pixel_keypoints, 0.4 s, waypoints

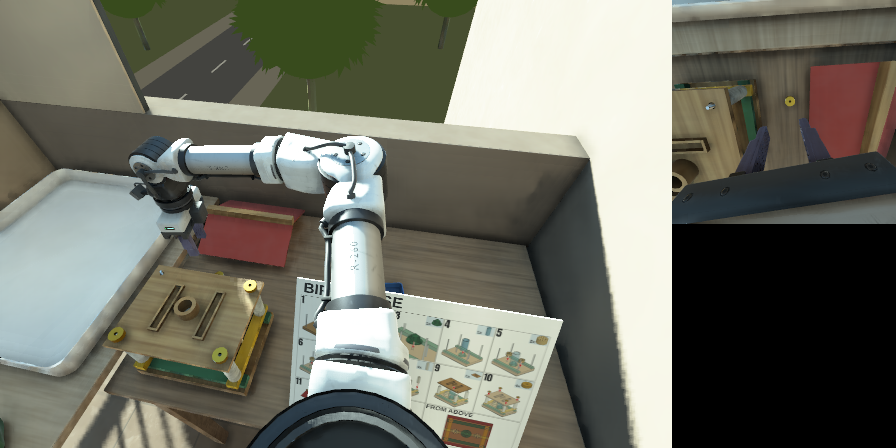R -317 42 709, 0 69 72, 1 -72 69, 42. Base. Camera 712, 0 -68 -73

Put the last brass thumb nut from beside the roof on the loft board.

R364520643377580632381550624 B500500500
